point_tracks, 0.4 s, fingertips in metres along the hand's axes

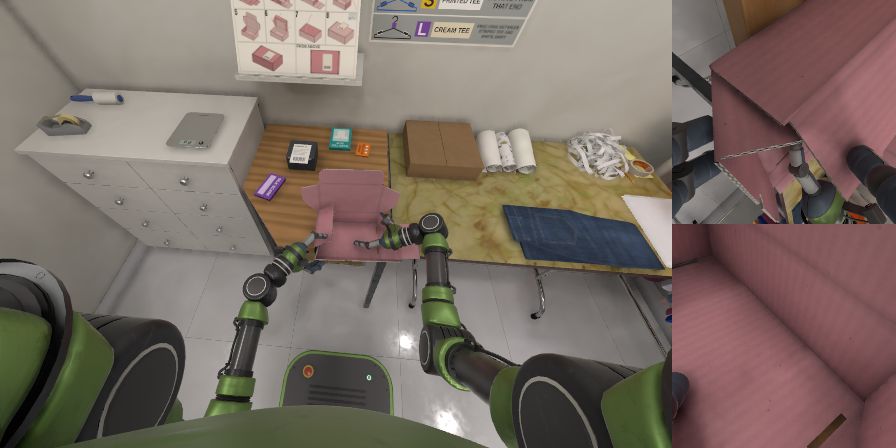R 119 19 914, -60 -21 77, 61 -74 27, 119, tips 0 -68 146, 12 71 146, -12 67 147. L -49 85 815, 60 -11 79, 19 -94 -28, 75, tips 0 47 146, 12 -46 147, -12 -44 147. Base. Camera 1543, 0 -55 -84
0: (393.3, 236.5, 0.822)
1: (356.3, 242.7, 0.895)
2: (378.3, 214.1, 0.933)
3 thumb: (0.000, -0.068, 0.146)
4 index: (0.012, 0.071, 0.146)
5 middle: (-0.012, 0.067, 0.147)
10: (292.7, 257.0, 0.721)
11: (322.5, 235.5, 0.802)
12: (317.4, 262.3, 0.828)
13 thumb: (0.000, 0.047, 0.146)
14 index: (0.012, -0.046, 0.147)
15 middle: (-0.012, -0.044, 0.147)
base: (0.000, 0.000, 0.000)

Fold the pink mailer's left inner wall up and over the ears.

0: (392.1, 238.7, 0.828)
1: (356.4, 245.0, 0.906)
2: (378.0, 215.9, 0.939)
3 thumb: (0.000, -0.069, 0.146)
4 index: (0.012, 0.068, 0.147)
10: (296.2, 251.9, 0.721)
11: (324.6, 234.7, 0.811)
12: (318.9, 257.8, 0.829)
13 thumb: (0.000, 0.042, 0.146)
14 index: (0.012, -0.037, 0.146)
15 middle: (-0.012, -0.037, 0.147)
